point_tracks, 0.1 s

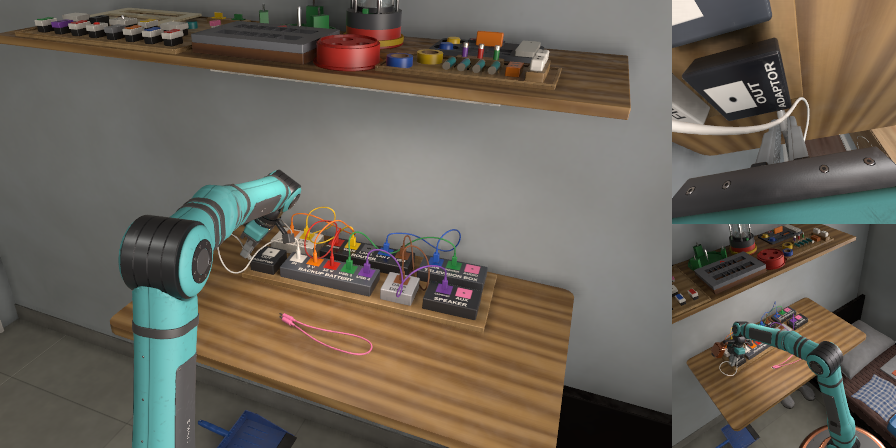R -239 72 1536, -46 69 57, -35 45 -82, 11. Base. Camera 864, 1 -88 -48
0: (263.1, 219.1, 1.468)
1: (248.6, 247.2, 1.549)
2: (243.1, 252.8, 1.523)
base: (0.000, 0.000, 0.000)

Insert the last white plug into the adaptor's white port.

0: (266.6, 216.8, 1.461)
1: (252.0, 245.6, 1.540)
2: (246.8, 250.8, 1.516)
